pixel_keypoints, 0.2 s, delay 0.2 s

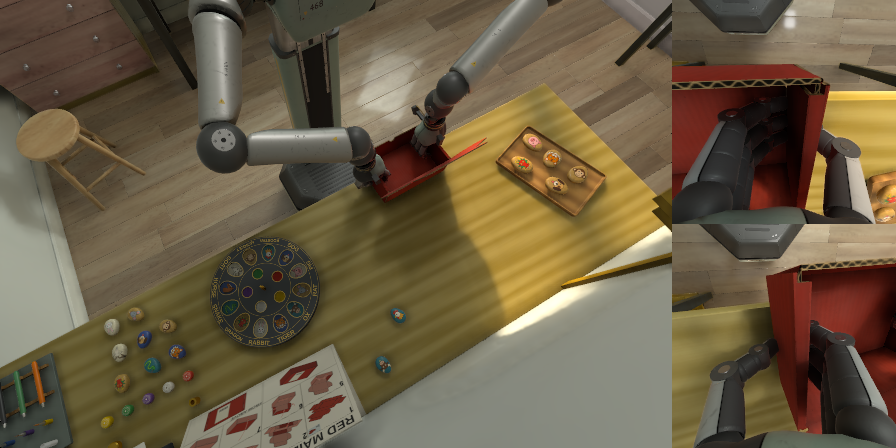R 119 -140 1043, 26 19 95, 82 -56 -11, 6, tips 0 -14 143, 23 10 145, 0 9 145, -23 9 145. L 298 -248 1096, 10 31 94, 90 -44 5, 4, tips 0 20 145, 23 -4 143, 0 -2 144, -23 0 144. Base. Camera 976, -4 -34 -94

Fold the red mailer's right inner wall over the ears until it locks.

R535406496535434496540430498t500524488i500489495m500490496r500490495 L593359513589388512586391512t500477490i500506499m500507498r500505498 B500500500
